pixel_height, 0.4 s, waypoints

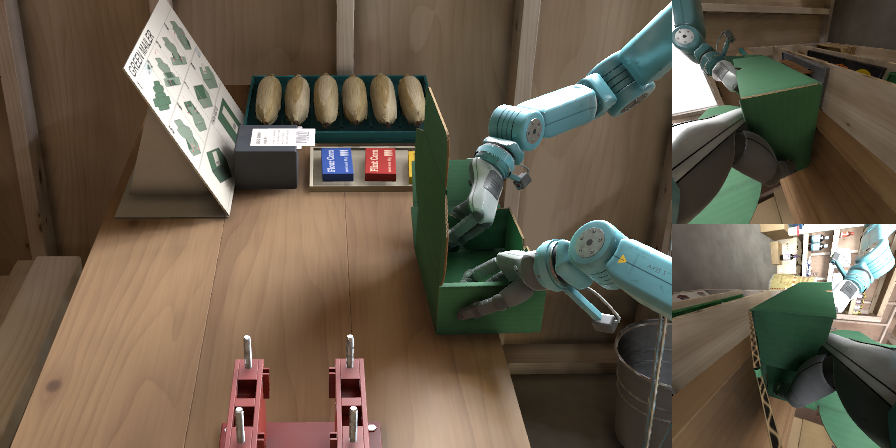R 165 748 1302, -73 68 -5, 6 -1 -100, 0, tips 12 39 122, 21 52 125, 4 51 124. L 179 734 1088, -78 62 -10, 8 -6 -100, 4, tips 12 -37 123, 21 -56 124, 4 -57 122. Base. Camera 772, 0 48 88, 100 0 0

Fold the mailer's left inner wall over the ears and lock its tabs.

R440236028500499498500t500499500i500501500m500501500 L462314031499500499496t505479492i499514494m500501499
